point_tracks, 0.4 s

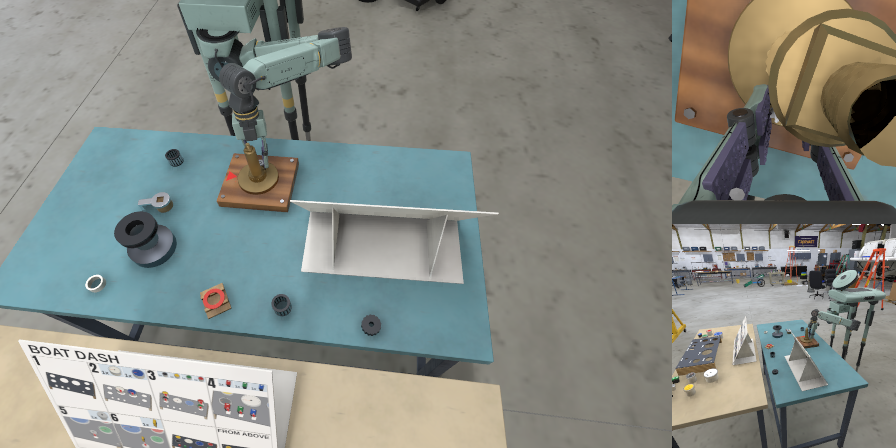R -230 -192 1060, 5 66 75, -98 16 -8, 23. Base. Camera 858, -3 -53 -85
0: (248.8, 123.9, 0.970)
1: (265.4, 157.7, 1.061)
2: (251.0, 159.9, 1.058)
base: (0.000, 0.000, 0.000)

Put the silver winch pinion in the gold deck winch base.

0: (248.8, 123.9, 0.970)
1: (267.4, 157.4, 1.062)
2: (248.9, 160.2, 1.057)
